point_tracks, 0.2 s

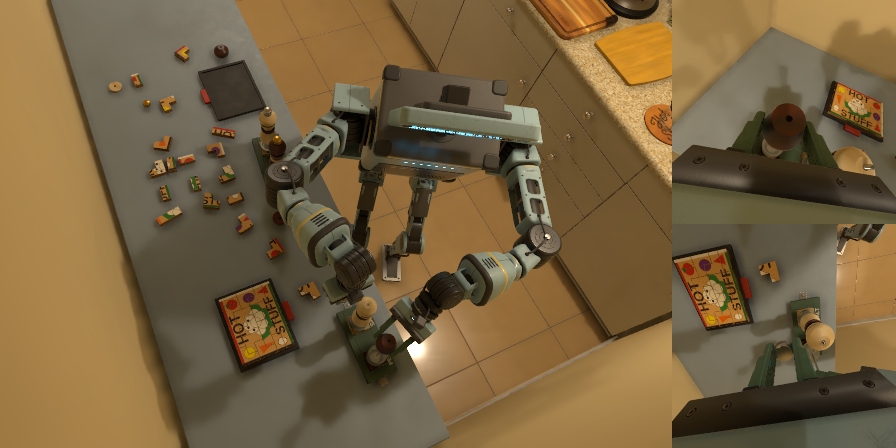R 18 182 1301, -11 44 89, 88 -37 29, 24. L 128 304 1323, -65 69 31, -63 -72 28, 53. Base. Camera 1514, 10 -43 -90
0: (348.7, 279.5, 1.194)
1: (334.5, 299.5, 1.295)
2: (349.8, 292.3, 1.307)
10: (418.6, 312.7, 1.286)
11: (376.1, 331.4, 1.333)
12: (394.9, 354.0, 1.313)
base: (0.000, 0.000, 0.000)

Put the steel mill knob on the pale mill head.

0: (348.7, 279.7, 1.194)
1: (336.6, 298.7, 1.296)
2: (347.9, 293.4, 1.306)
10: (414.3, 317.7, 1.326)
11: (373.6, 336.3, 1.373)
12: (390.8, 357.1, 1.354)
